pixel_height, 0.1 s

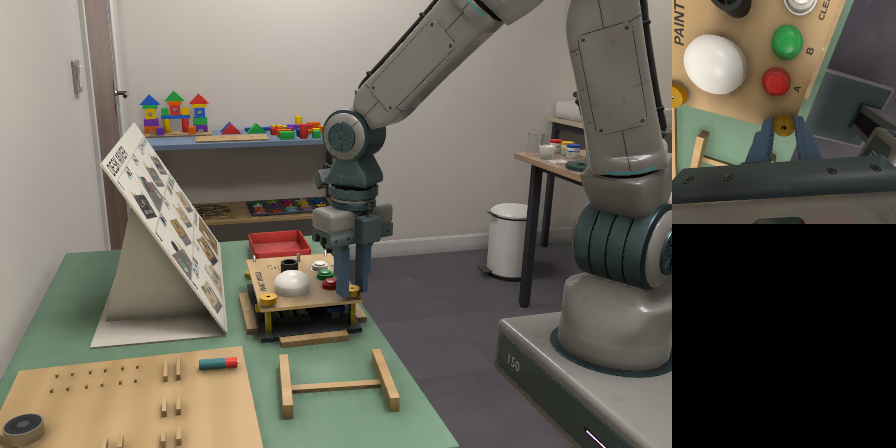R 24 349 849, -1 100 0, 82 0 58, 24. Base. Camera 423, 0 29 96, 100 0 0

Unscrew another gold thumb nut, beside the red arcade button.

R351284074500438500476 B500500500
